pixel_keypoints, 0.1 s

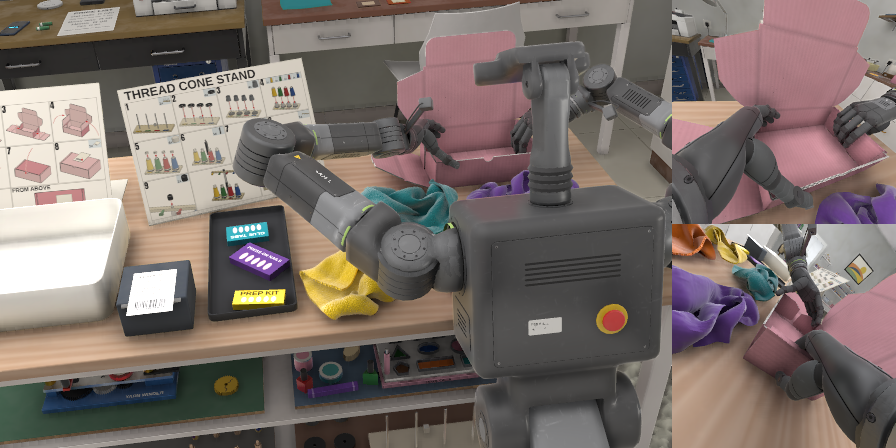R 445 -156 1689, -26 83 50, -96 -15 -25, 3, tips 16 41 121, 21 60 125, 4 59 125, -12 65 120, -27 68 109. L 251 -168 1641, 78 42 46, 10 64 -76, 96, tips 21 24 116, 21 -117 118, 4 -117 118, -13 -118 115, -29 -118 91. Base. Camera 856, -5 -83 -56

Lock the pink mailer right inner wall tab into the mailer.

R718330503694398500689396500t502525487i499482493m500489495r500499500l500498500 L570352503616411502604370503t498499501i500500500m500501501r495503501l501499498 B500500500
